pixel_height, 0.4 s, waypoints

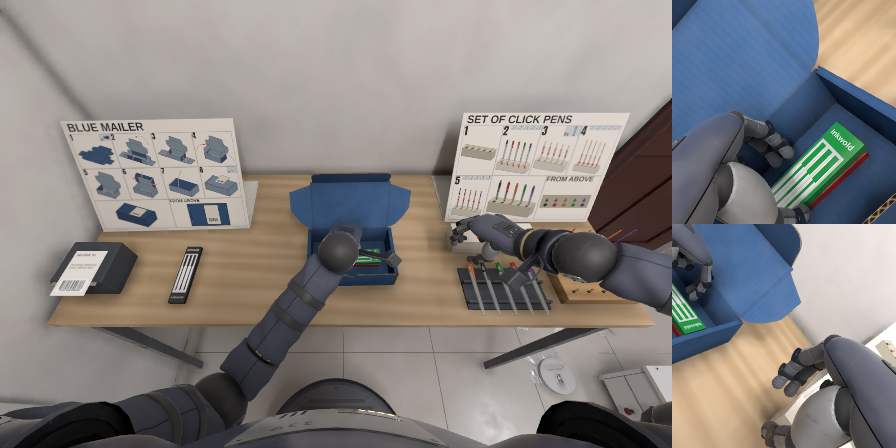R 284 529 312, -8 98 16, -44 -18 88, 32, tips 15 23 125, 23 70 126, 7 70 125, -10 40 66, -21 39 60. L 38 627 359, 0 100 4, -19 4 -98, 46, tips 15 -16 125, 24 -78 126, 6 -78 126, -10 -41 65, -22 -40 58. Base. Head 0 54. Camera 671, 0 81 58, 100 0 0

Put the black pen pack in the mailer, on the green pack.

R464248143500500500499t500500500i500500500m500500500r500500500l501500500 L335245112500483500506t500503500i500497500m500497500r500501502l500501501 B500500500
